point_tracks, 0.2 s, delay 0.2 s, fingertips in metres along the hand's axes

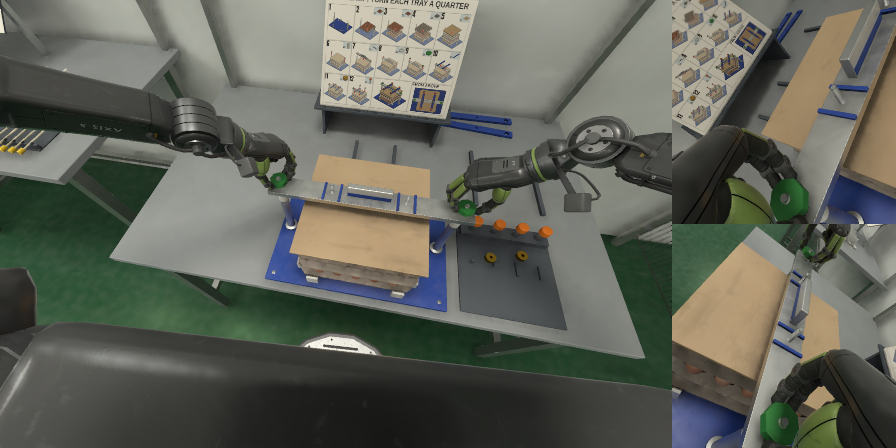R 281 -36 561, 0 52 86, -94 -30 18, 31, tips 14 24 124, 24 69 125, 6 70 125, -10 43 56, -22 42 51. L -131 -103 600, -1 51 86, -72 60 -36, 30, tips 16 -24 124, 24 -69 125, 6 -70 125, -10 -43 56, -22 -42 51. Base. Camera 1413, 0 -51 -86
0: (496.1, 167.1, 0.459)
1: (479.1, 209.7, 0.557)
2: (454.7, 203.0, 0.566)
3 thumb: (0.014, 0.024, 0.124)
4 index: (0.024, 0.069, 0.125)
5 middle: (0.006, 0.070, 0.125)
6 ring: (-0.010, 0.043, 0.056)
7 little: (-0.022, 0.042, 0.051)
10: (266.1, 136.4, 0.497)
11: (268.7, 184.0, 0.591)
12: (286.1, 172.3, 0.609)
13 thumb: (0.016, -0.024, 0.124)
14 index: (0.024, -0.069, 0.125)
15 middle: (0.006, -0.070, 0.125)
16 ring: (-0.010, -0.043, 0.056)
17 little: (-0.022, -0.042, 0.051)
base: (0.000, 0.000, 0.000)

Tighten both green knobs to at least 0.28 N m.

0: (496.8, 167.6, 0.457)
1: (480.5, 208.6, 0.558)
2: (453.8, 204.5, 0.563)
3 thumb: (0.015, 0.020, 0.124)
4 index: (0.024, 0.072, 0.125)
5 middle: (0.006, 0.073, 0.125)
6 ring: (-0.011, 0.043, 0.056)
7 little: (-0.021, 0.042, 0.051)
10: (265.6, 136.6, 0.496)
11: (269.1, 185.9, 0.588)
12: (285.7, 171.0, 0.611)
13 thumb: (0.016, -0.021, 0.124)
14 index: (0.024, -0.073, 0.125)
15 middle: (0.006, -0.073, 0.125)
16 ring: (-0.011, -0.043, 0.056)
17 little: (-0.021, -0.041, 0.051)
